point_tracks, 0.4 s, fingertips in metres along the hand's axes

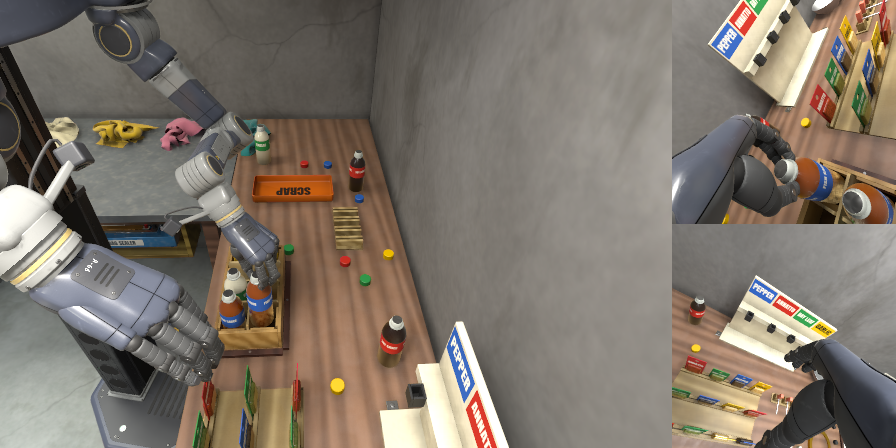R -188 126 429, -4 75 66, 99 12 -8, 96, tips 15 -12 123, 21 106 124, 4 106 125, -13 107 122, -28 104 102. L -159 112 819, 5 74 67, -81 -37 46, 21, tips 14 -26 124, 24 -61 125, 6 -62 125, -10 -43 56, -22 -41 51. Base. Camera 834, 4 -75 -66
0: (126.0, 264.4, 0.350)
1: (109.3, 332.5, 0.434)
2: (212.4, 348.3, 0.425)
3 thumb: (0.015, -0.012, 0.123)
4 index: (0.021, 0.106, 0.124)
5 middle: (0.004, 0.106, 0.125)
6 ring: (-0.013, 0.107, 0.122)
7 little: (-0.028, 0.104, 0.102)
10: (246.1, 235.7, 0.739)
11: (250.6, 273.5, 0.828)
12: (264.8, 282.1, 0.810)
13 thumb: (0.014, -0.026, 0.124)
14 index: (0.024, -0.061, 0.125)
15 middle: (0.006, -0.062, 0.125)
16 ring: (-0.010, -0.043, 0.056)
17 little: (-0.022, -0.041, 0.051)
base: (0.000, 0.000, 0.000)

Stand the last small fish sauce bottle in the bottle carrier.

0: (125.9, 264.2, 0.350)
1: (109.2, 332.5, 0.434)
2: (212.3, 348.2, 0.425)
10: (248.3, 254.4, 0.773)
11: (254.8, 290.4, 0.859)
12: (263.6, 295.8, 0.847)
13 thumb: (0.015, -0.029, 0.124)
14 index: (0.024, -0.059, 0.125)
15 middle: (0.006, -0.061, 0.125)
16 ring: (-0.010, -0.042, 0.056)
17 little: (-0.021, -0.041, 0.051)
